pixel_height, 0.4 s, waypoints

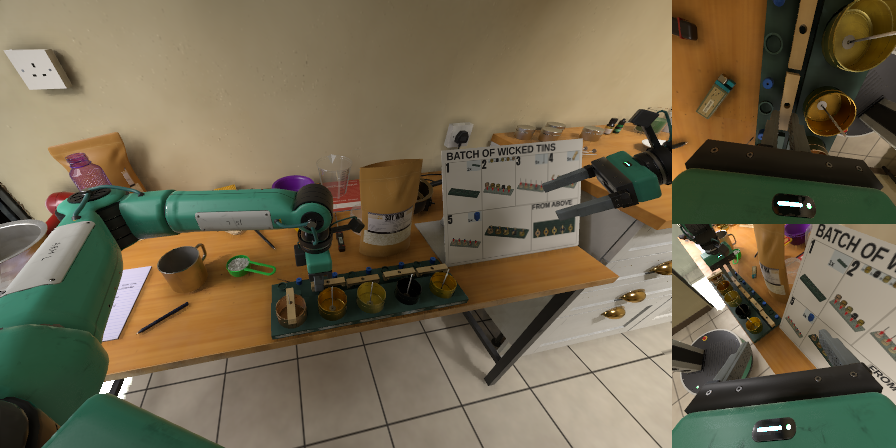R 448 284 443, -72 64 27, 35 0 94, 100. L -41 476 387, 0 100 0, 20 0 -98, 15. Base. Head 18 38. Camera 517, 0 62 79, 100 0 0

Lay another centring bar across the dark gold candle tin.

R556198233 L317260115500504500485 B500500500 E499500
